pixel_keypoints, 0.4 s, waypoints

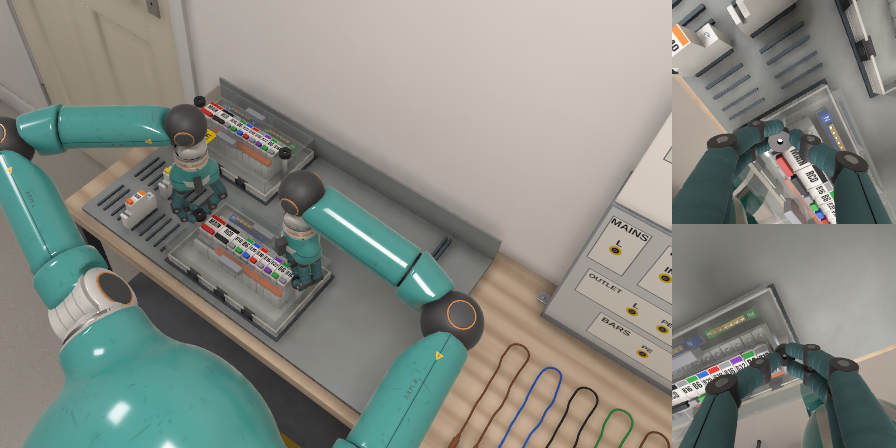R -66 92 1191, -6 60 80, 53 70 -48, 4, tips 0 -11 146, 12 10 147, -12 10 147. L -268 -27 1287, -6 59 80, 94 -24 25, 9, tips 0 13 144, 12 -8 144, -12 -19 146. Base. Camera 1126, 6 -59 -80

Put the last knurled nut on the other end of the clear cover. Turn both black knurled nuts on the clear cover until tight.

R464523507462570507465587506t500499500i500500500m500500500 L358418500370476499360481501t500464474i500520489m500536480
